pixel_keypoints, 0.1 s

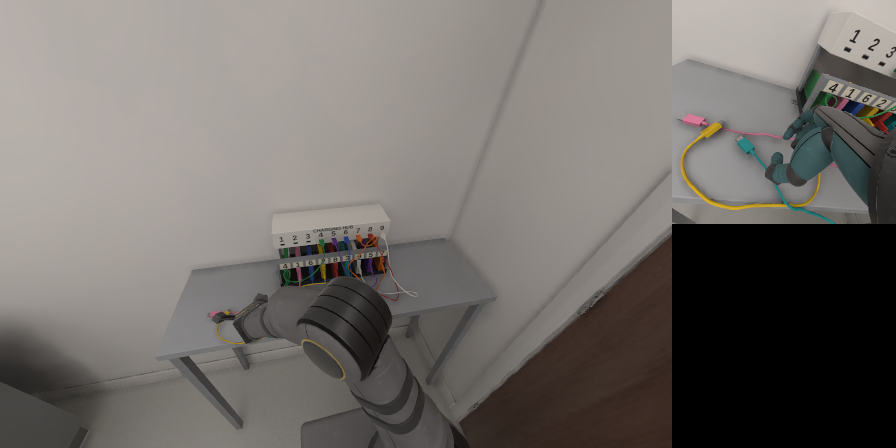R -250 273 681, -42 67 61, 19 -59 78, 13, tips 14 21 91, 15 58 91, 5 36 62. Base. Camera 1542, 0 -81 -59

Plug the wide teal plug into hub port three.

R425605500411640496418621506t500499501i499500500m500500500 B500500500
